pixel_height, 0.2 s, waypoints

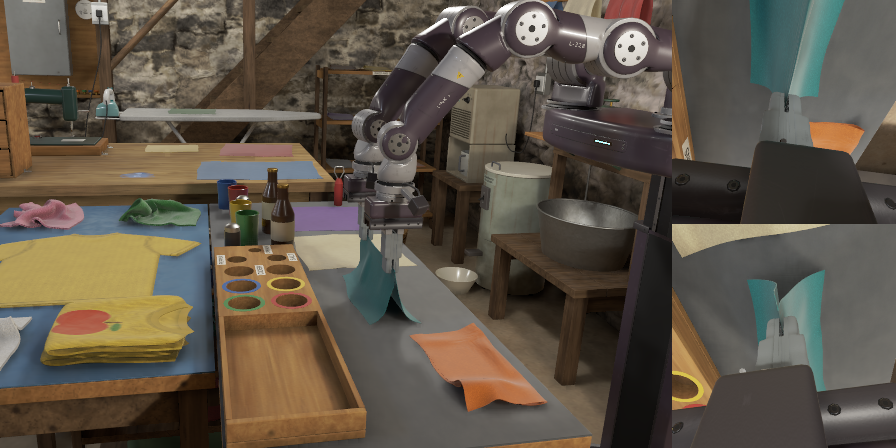R 76 383 1253, 0 100 0, 98 0 21, 2. L 111 382 1061, 0 100 -1, 98 0 20, 2. Base. Camera 486, 1 28 96, 100 -3 0

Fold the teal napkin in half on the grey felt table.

R361225119500500500499 L386255121500500500498 B500500500
